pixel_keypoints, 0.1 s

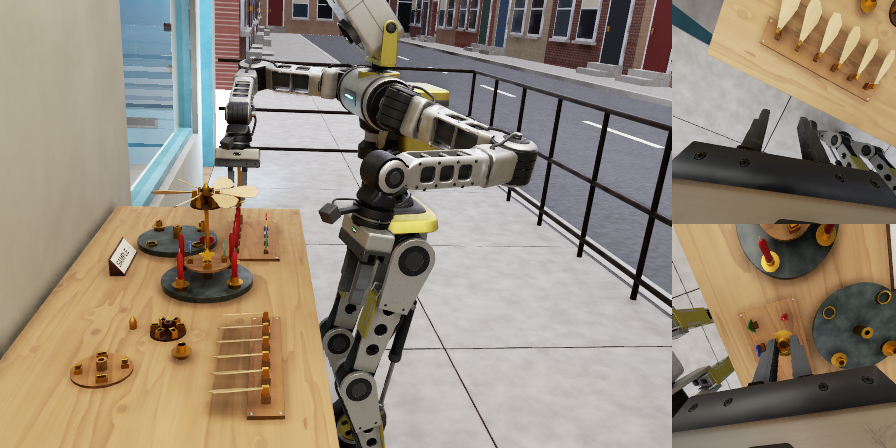R -255 -74 1569, -3 99 12, -100 -3 -6, 17. L 24 112 1022, -25 94 25, -33 -33 88, 40. Base. Camera 610, 5 -94 -33

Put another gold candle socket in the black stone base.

R380387503384457503373457503 L532499501 B500500500
